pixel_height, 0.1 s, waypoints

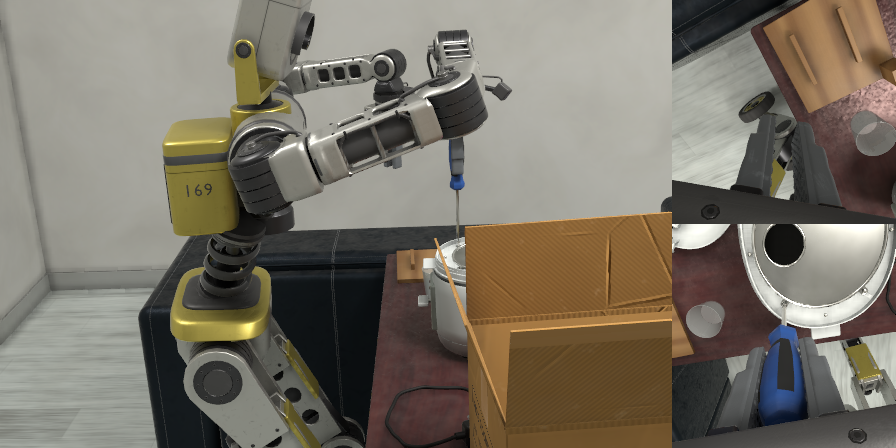R 183 492 1675, 0 100 -3, -2 -3 -100, 24. L 83 574 2014, -1 100 0, 72 0 -70, 15. Base. Camera 817, -2 33 94, 100 7 0

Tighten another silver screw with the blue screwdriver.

R456168320507510500476 L392161243 B500500500
